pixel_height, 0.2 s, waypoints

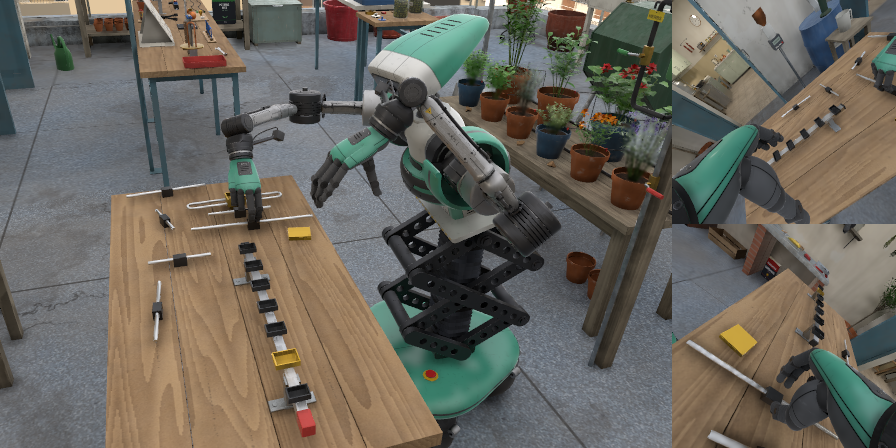R -190 713 1259, 0 100 -1, 27 -1 -96, 27, tips 15 26 125, 23 69 125, 6 68 125, -10 40 67, -21 39 60. L 35 495 958, 0 100 0, 97 0 25, 96, tips 15 12 123, 21 -106 124, 4 -106 125, -13 -107 122, -28 -104 102. Base. Camera 758, 1 51 86, 100 -3 0

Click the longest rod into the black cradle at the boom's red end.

R252218026500500501487t500506500i500494500m500492500r500500499l500500499 L346192264
